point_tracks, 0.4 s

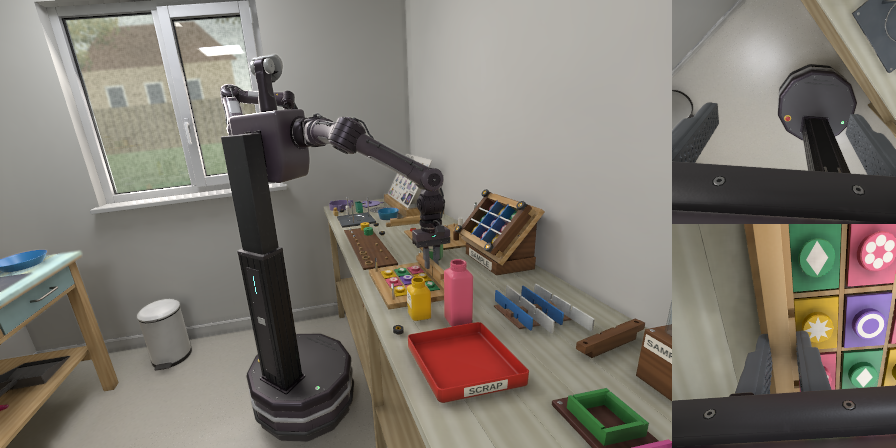R 317 132 1118, 10 95 29, -99 14 -10, 19. L -223 -405 1874, 10 95 29, 79 10 -60, 110. Base. Camera 552, -10 -95 -30
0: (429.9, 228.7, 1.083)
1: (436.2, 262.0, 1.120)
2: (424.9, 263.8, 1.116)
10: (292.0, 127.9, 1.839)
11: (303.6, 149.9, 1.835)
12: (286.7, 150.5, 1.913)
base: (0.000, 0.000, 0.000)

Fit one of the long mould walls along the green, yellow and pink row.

0: (430.2, 231.4, 1.087)
1: (435.2, 264.8, 1.123)
2: (426.6, 266.1, 1.120)
